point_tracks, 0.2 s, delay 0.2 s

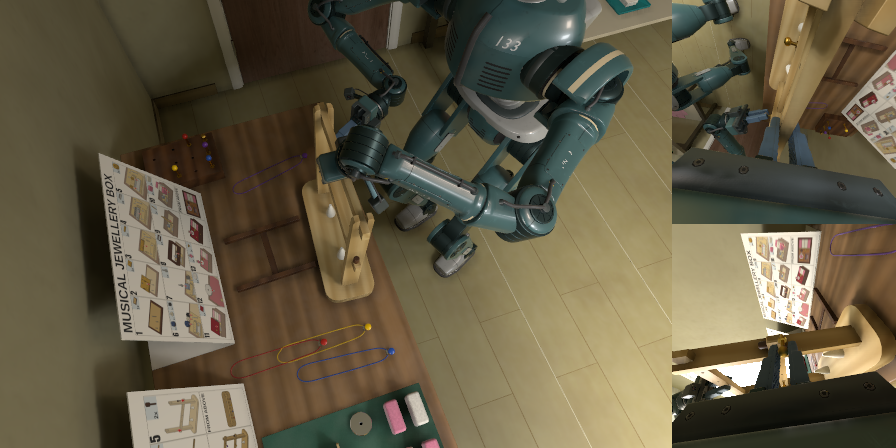R 0 -200 1144, -70 67 -24, -2 32 95, 13. L 13 -104 907, -14 3 99, -96 26 -14, 14. Base. Camera 1097, -2 -44 -90
0: (368.8, 111.1, 1.173)
1: (335.2, 137.8, 1.128)
2: (334.9, 144.3, 1.159)
10: (352.6, 159.2, 0.788)
11: (333.5, 171.6, 0.904)
12: (350.1, 167.3, 0.909)
base: (0.000, 0.000, 0.000)

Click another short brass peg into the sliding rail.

0: (396.6, 132.7, 1.139)
1: (362.8, 162.3, 1.101)
2: (362.1, 166.0, 1.120)
10: (351.3, 164.5, 0.801)
11: (337.1, 175.8, 0.919)
12: (346.9, 172.9, 0.922)
